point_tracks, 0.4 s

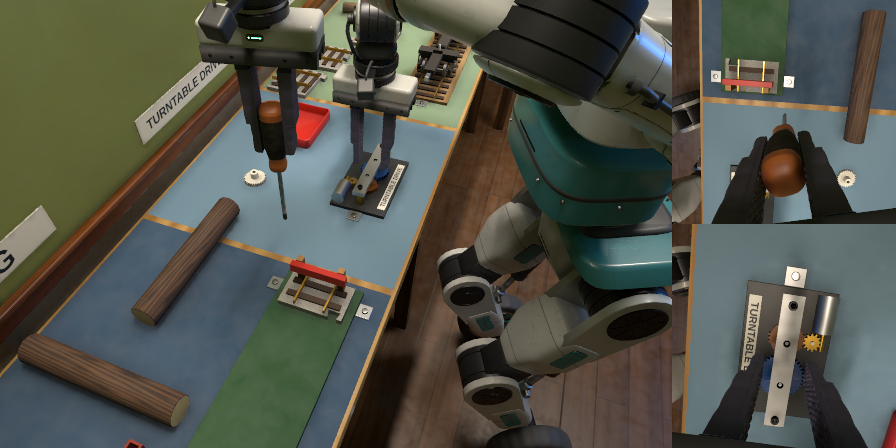R 65 -120 916, 2 68 73, -93 -26 26, 40. L -77 -106 647, 2 68 73, -99 -11 12, 29. Base. Camera 1455, -2 -68 -73
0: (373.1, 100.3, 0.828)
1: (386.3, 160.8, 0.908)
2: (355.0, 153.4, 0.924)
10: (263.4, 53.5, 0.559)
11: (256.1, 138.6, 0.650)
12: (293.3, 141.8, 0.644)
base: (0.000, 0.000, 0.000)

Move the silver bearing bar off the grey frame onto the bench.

0: (372.8, 109.6, 0.841)
1: (385.9, 168.4, 0.922)
2: (355.0, 161.0, 0.937)
10: (263.4, 53.3, 0.559)
11: (267.1, 139.4, 0.648)
12: (282.3, 140.7, 0.646)
